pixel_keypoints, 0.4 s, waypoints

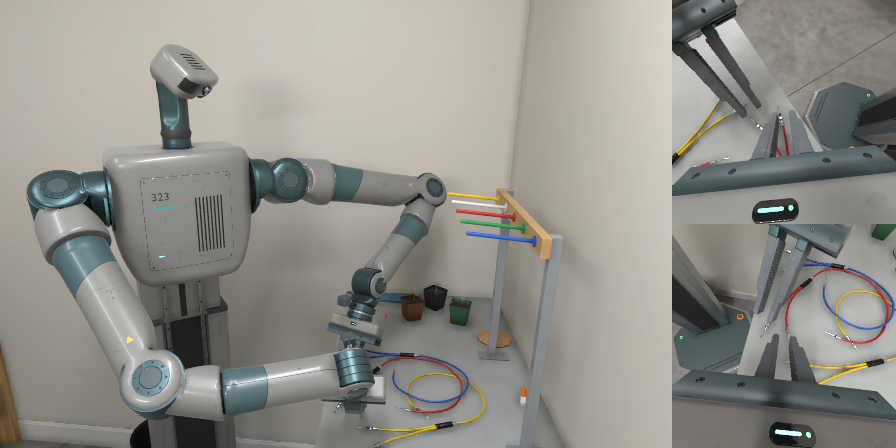R 43 408 1086, 5 55 84, 100 3 -8, 20. L 7 389 1147, -29 93 -22, -86 -16 49, 20. Camera 1554, 0 -96 -29

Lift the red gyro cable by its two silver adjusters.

R522747540514766537531768536 L513687494495759489507766494
